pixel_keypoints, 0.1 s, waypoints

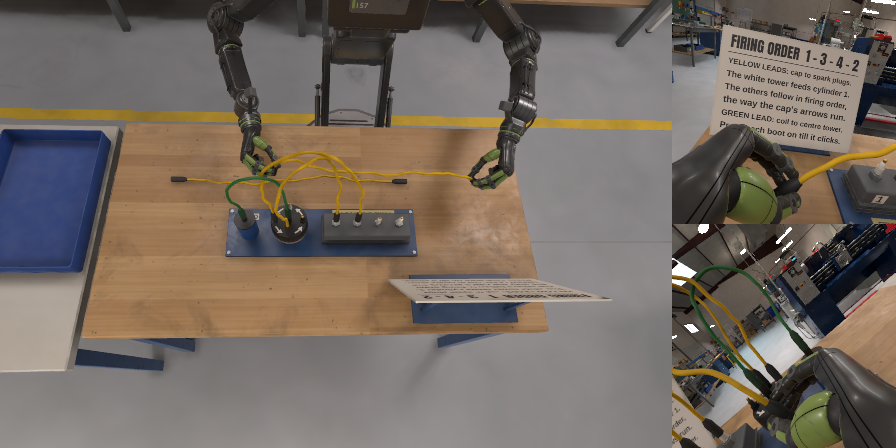R -176 -156 1096, 76 65 -4, -60 68 -42, 11, tips 15 32 124, 24 58 125, 6 59 125, -10 42 56, -22 42 51. L 391 -124 1106, -72 54 43, -33 -82 46, 11, tips 15 -31 125, 24 -56 126, 6 -58 125, -10 -42 56, -22 -41 51. Base. Camera 1111, 6 -37 -93

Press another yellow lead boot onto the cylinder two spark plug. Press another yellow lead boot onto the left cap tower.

R419372502445419478439423484t502518494i498492497m499493497r501499500l501499500 L670398498630433478633442482t502480493i497510496m500507498r501500500l500500500 B500500500
